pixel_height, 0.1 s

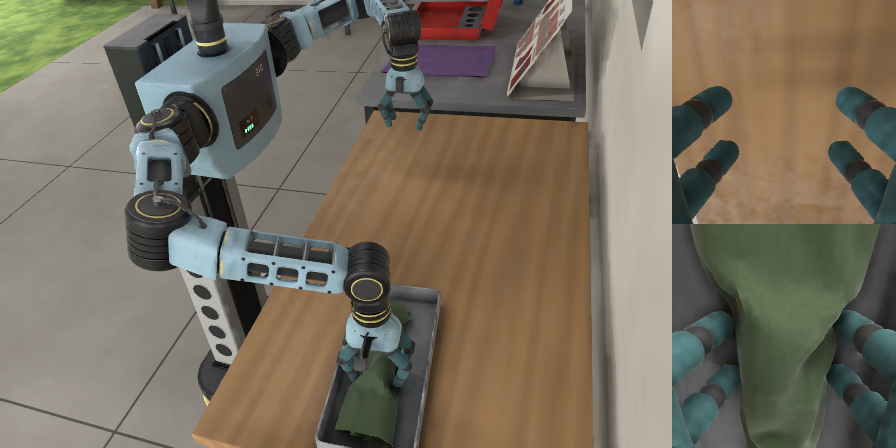R -16 773 573, 0 100 0, -97 1 24, 55, tips 18 -36 131, 19 35 131, -19 35 131, -19 -35 131. L 95 656 1196, 0 100 -1, 93 0 -36, 58, tips 19 37 131, 19 -37 131, -19 -37 131, -19 37 131. Base. Camera 797, -7 62 78, 99 11 0

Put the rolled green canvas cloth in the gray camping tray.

R377367025500500500501t500500500i500500500m500500500r500500500 L405118141500500500501t500500500i500499500m500500500r500500500 B500500500
